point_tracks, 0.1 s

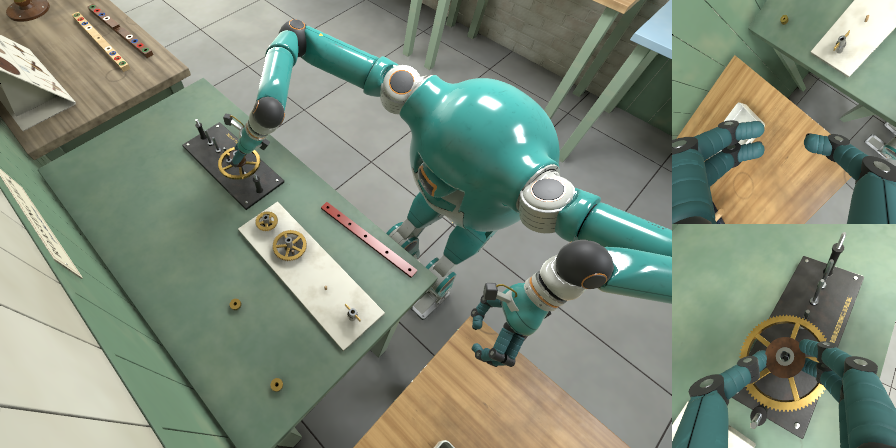R -279 -193 1104, -52 29 81, 31 -82 49, 31, tips 0 -24 145, 12 24 146, -12 24 146. L 258 213 714, -46 66 60, 12 -62 77, 38, tips 0 28 130, 12 -27 130, -12 -27 130. Base. Camera 956, 0 -51 -86
0: (251.6, 135.3, 1.007)
1: (233.1, 161.7, 1.092)
2: (240.9, 148.6, 1.117)
3: (0.000, -0.024, 0.145)
4: (0.012, 0.024, 0.146)
5: (-0.012, 0.024, 0.146)
10: (524.5, 304.2, 0.643)
11: (472.9, 325.8, 0.737)
12: (477.9, 352.6, 0.692)
13: (0.000, 0.028, 0.130)
14: (0.012, -0.027, 0.130)
15: (-0.012, -0.027, 0.130)
base: (0.000, 0.000, 0.000)

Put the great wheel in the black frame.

0: (252.1, 137.2, 1.013)
1: (234.9, 161.3, 1.101)
2: (240.3, 152.1, 1.119)
3: (0.000, -0.012, 0.141)
4: (0.012, 0.014, 0.144)
5: (-0.012, 0.015, 0.144)
10: (524.7, 304.2, 0.643)
11: (473.0, 325.8, 0.737)
12: (478.0, 352.7, 0.692)
13: (0.000, 0.028, 0.129)
14: (0.012, -0.026, 0.130)
15: (-0.012, -0.026, 0.130)
